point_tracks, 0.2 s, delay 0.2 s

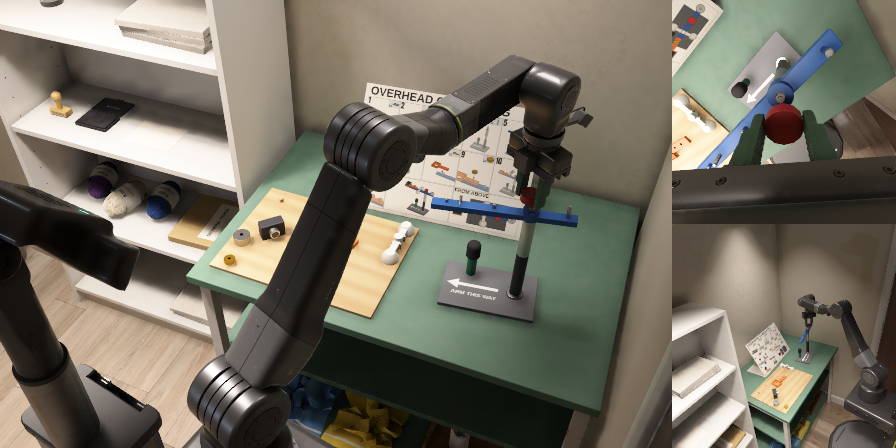R 361 -53 1305, 3 74 67, 53 56 -64, 37. Camera 1143, -3 -74 -67
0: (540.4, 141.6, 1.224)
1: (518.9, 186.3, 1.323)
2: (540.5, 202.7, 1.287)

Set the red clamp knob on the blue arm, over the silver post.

0: (541.2, 140.8, 1.227)
1: (521.5, 186.8, 1.323)
2: (539.4, 200.4, 1.293)
